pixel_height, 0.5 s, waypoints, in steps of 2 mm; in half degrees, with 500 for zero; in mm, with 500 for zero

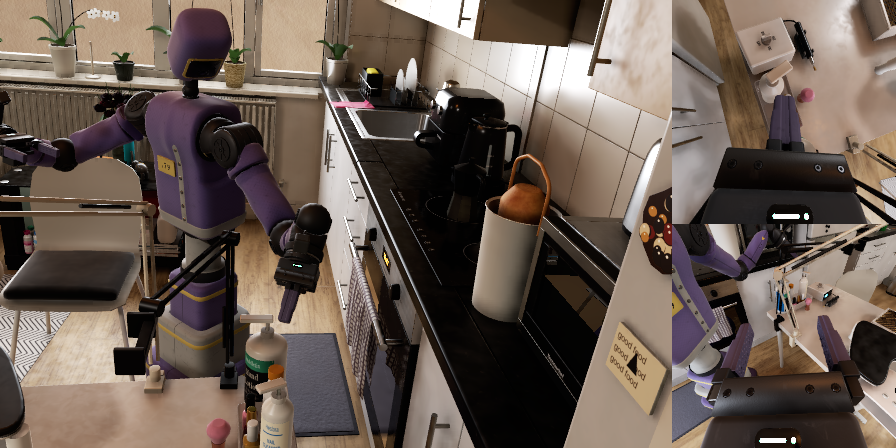R -586 424 1185, 89 7 -45, -44 -11 -89, 68. L -38 549 842, -19 67 -72, -97 -4 22, 0. Camera 1570, 3 41 91, 100 -8 0

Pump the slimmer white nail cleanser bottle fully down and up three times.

R037154573500500500500 L284344490510491494501
